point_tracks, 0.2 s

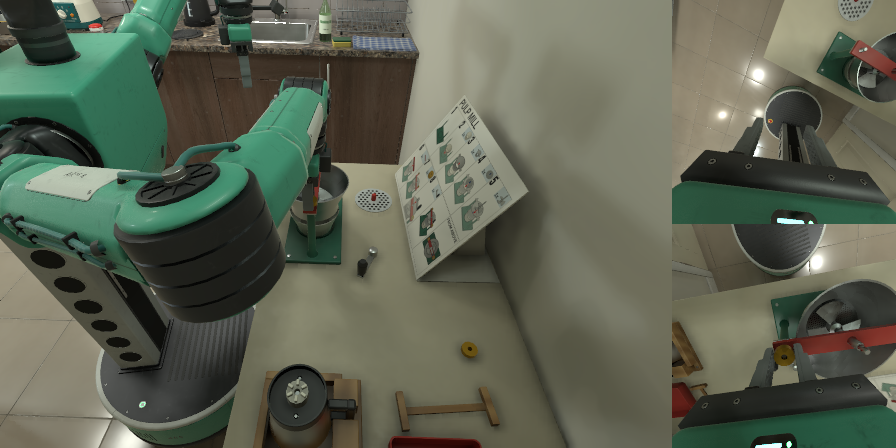R -56 -52 701, -2 73 68, 2 -68 73, 29. L -221 -363 835, -3 73 68, 24 66 -71, 60. Base. Camera 624, 2 -73 -68
0: (305.8, 146.9, 0.619)
1: (307.0, 205.7, 0.683)
2: (308.8, 190.9, 0.719)
10: (237.3, 20.6, 0.754)
11: (246.3, 82.0, 0.807)
12: (244.7, 70.5, 0.863)
base: (0.000, 0.000, 0.000)

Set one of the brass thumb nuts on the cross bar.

0: (306.3, 147.2, 0.618)
1: (305.7, 201.1, 0.694)
2: (310.8, 195.8, 0.707)
10: (237.4, 20.7, 0.753)
11: (246.4, 82.2, 0.806)
12: (244.8, 70.6, 0.863)
